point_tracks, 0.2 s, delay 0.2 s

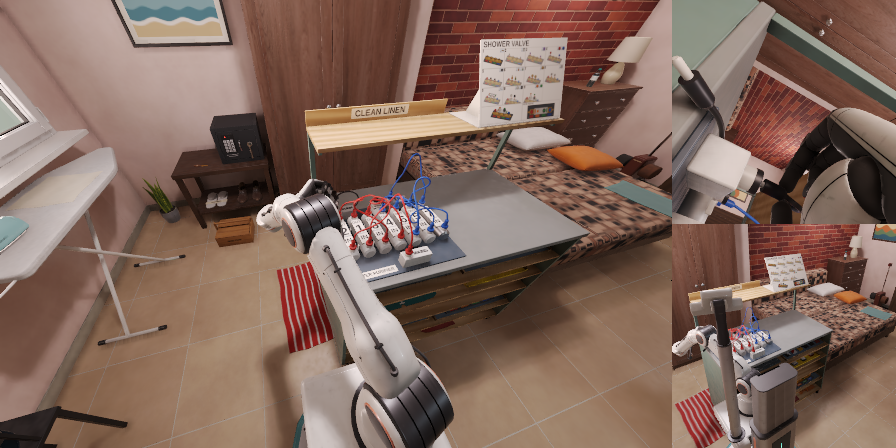R 13 -104 939, 100 2 9, -4 -77 64, 3, tips 24 47 154, 26 81 157, 9 62 97, -13 57 86, -31 57 77. Base. Head -15 43. Camera 1542, 0 -73 -68
0: (309.4, 197.4, 0.929)
1: (338.3, 200.2, 0.932)
2: (338.1, 196.3, 0.947)
3: (0.024, 0.047, 0.154)
4: (0.026, 0.081, 0.157)
5: (0.009, 0.062, 0.097)
6: (-0.013, 0.057, 0.086)
7: (-0.031, 0.057, 0.077)
base: (0.000, 0.000, 0.000)
head: (-0.262, 0.750)

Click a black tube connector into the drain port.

0: (308.9, 197.4, 0.929)
1: (337.8, 200.1, 0.932)
2: (337.5, 196.4, 0.946)
3: (0.024, 0.049, 0.154)
4: (0.025, 0.083, 0.157)
5: (0.009, 0.061, 0.103)
6: (-0.014, 0.058, 0.092)
7: (-0.031, 0.057, 0.082)
